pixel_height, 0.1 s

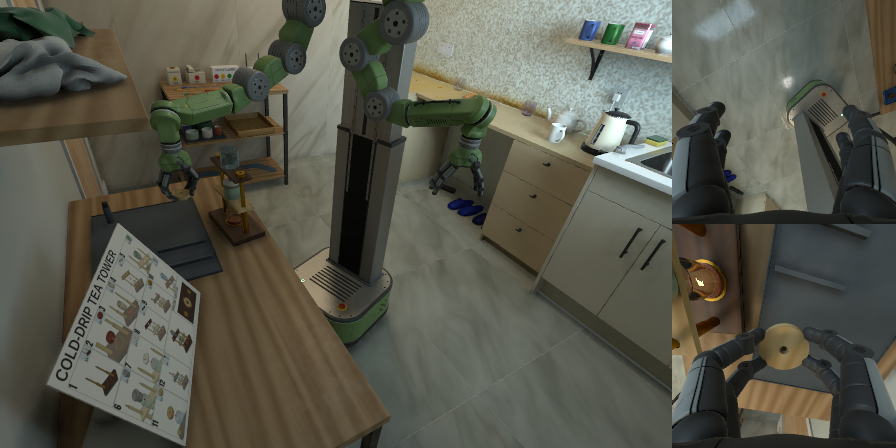R -471 633 1046, 0 100 0, -71 0 -70, 40, tips 19 -27 146, 18 28 146, -18 28 146, -18 -28 146. L 425 554 1033, 0 100 1, -100 0 -4, 126, tips 18 74 147, 18 -74 147, -18 -74 147, -18 74 147. Base. Camera 791, 4 57 82, 100 -7 0

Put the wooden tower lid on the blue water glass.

R181190161500500500485t500510497i500484496m500484496r500516496 L456188237500500500500 B500500500
